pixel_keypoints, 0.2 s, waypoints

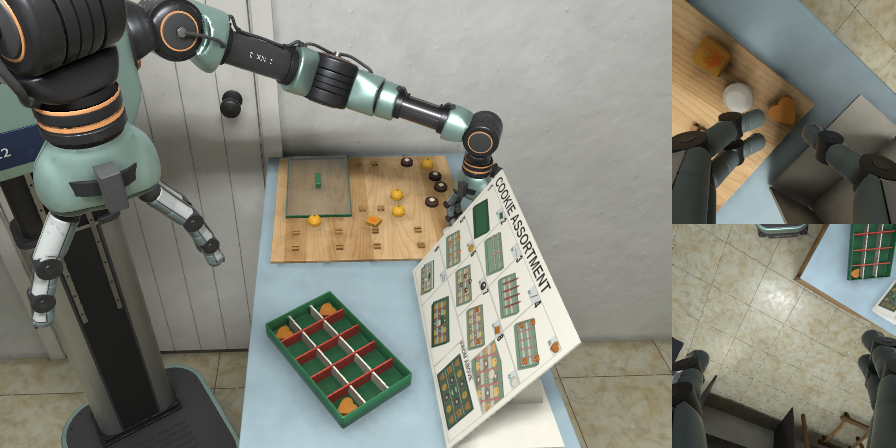R -180 46 520, 0 78 63, 83 -35 43, 126, tips 0 -75 146, 12 74 147, -12 74 147. L 285 7 1295, 0 78 63, 60 50 -62, 31, tips 0 25 145, 12 -24 146, -12 -24 146. Base. Camera 1741, 0 -78 -63

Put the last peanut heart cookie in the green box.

R261407498i500500500m500500500 L634443507634518508620502505t500500500i500500501m500500500 B500500500
